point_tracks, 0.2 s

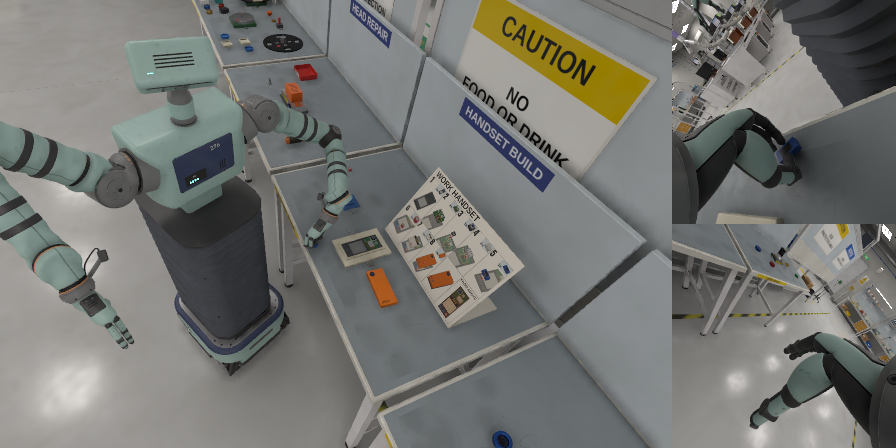R -500 237 848, -8 65 75, 74 55 -40, 81, tips 13 -10 103, 18 89 104, 3 90 105. L -77 72 1309, -8 65 75, 64 -54 54, 7, tips 14 -25 89, 15 -53 90, 5 -37 62. Base. Camera 1041, 8 -65 -75
0: (94.8, 300.6, 0.758)
1: (105.5, 312.3, 0.868)
2: (127.6, 341.4, 0.828)
3: (0.013, -0.010, 0.103)
4: (0.018, 0.089, 0.104)
5: (0.003, 0.090, 0.105)
10: (314.4, 221.0, 1.219)
11: (315.6, 241.1, 1.316)
12: (310.4, 245.6, 1.302)
13: (0.014, -0.025, 0.089)
14: (0.015, -0.053, 0.090)
15: (0.005, -0.037, 0.062)
base: (0.000, 0.000, 0.000)

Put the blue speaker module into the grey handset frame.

0: (94.6, 300.7, 0.758)
1: (105.4, 312.4, 0.868)
2: (127.5, 341.5, 0.828)
10: (314.4, 221.1, 1.220)
11: (316.0, 241.0, 1.318)
12: (310.2, 246.0, 1.302)
13: (0.014, -0.021, 0.091)
14: (0.014, -0.057, 0.092)
15: (0.005, -0.037, 0.063)
